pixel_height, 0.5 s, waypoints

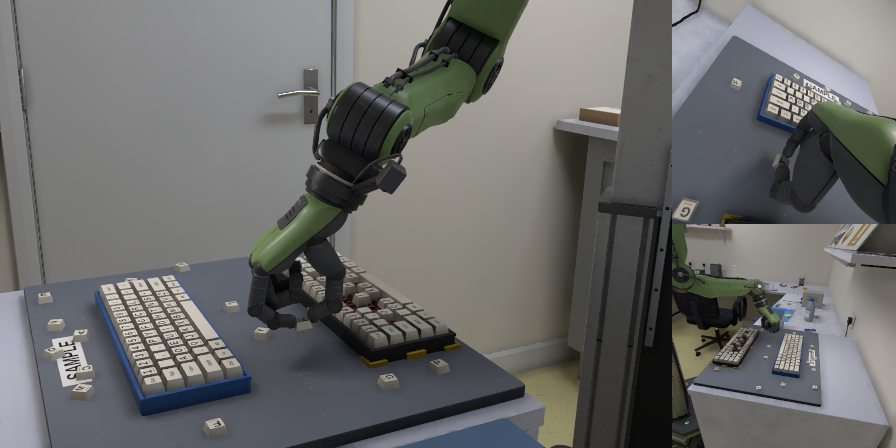R -34 312 699, 16 99 4, -97 16 -17, 4, tips 18 32 106, 18 58 108, 7 43 69, -10 42 61. Base. Camera 364, 0 28 96, 100 -1 0

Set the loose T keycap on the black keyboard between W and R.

R314297052508567497499t500501499i500498499m500500500r500500500
